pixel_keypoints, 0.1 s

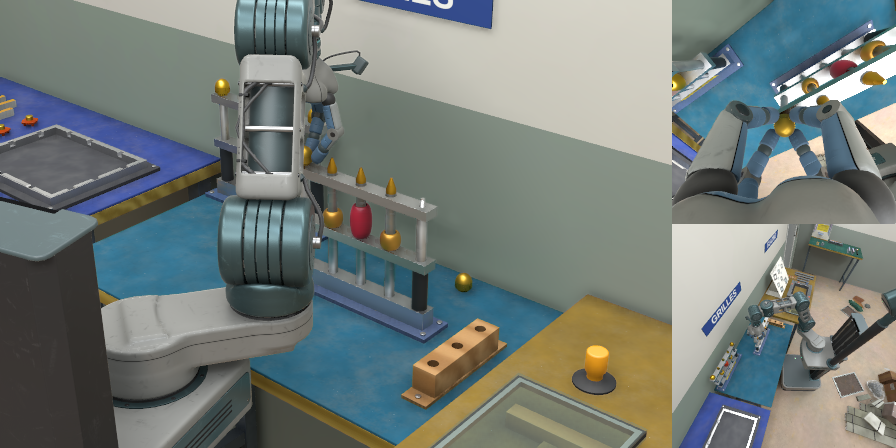R -52 -119 1707, 1 89 45, -45 41 -80, 26, tips 0 -22 158, 23 0 157, 0 23 158, -22 0 158. Base. Camera 1709, -1 -89 -45

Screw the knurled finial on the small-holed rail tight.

R466285500475386494460393506t500503500i497500500m500500499r505500500 B500500500
